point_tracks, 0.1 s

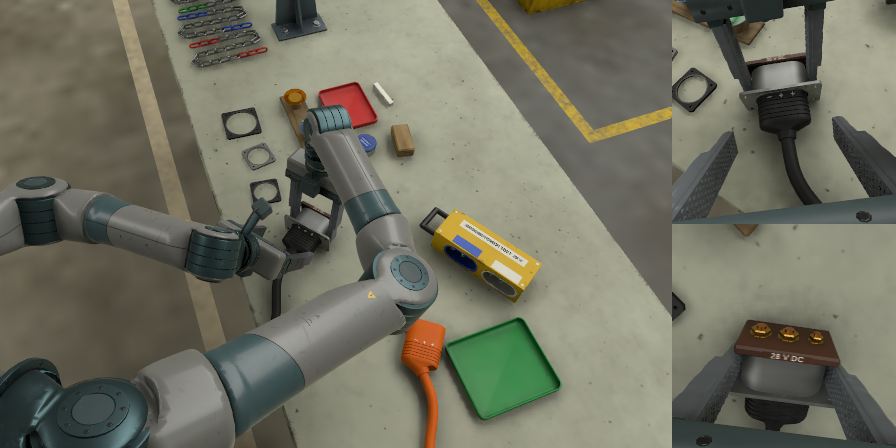R -48 2 1184, -13 67 73, 85 45 -27, 80. L -101 40 1083, 31 -2 95, 85 46 -27, 98. Camera 1032, 2 -53 -84
0: (318.1, 182.6, 1.097)
1: (292.0, 213.4, 1.198)
2: (332.1, 235.1, 1.171)
10: (254.4, 247.6, 0.969)
11: (308.0, 258.6, 1.067)
12: (257.3, 229.8, 1.099)

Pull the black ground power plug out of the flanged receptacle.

0: (318.1, 182.4, 1.096)
1: (294.0, 214.2, 1.196)
2: (329.9, 233.9, 1.172)
10: (255.3, 247.4, 0.973)
11: (308.6, 258.4, 1.072)
12: (258.1, 229.6, 1.103)
